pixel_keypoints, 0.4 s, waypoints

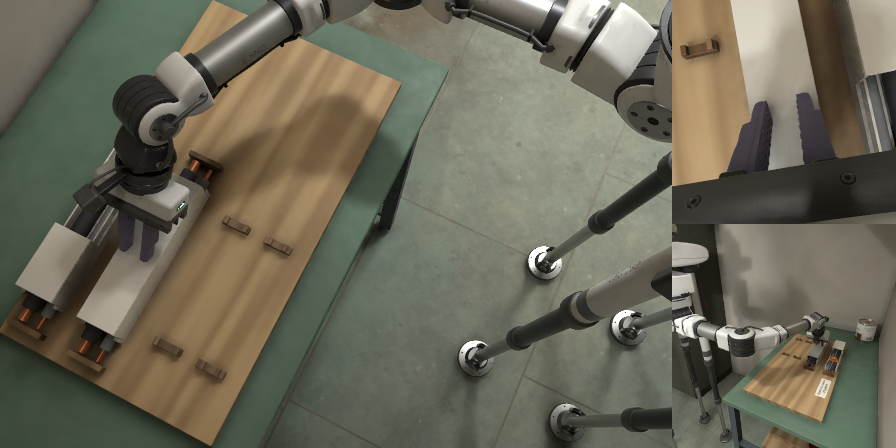R -274 31 906, -26 73 64, -90 -43 12, 22. Base. Camera 961, 0 -29 -96

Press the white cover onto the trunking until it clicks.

R306434504313543504287523504 B500500500
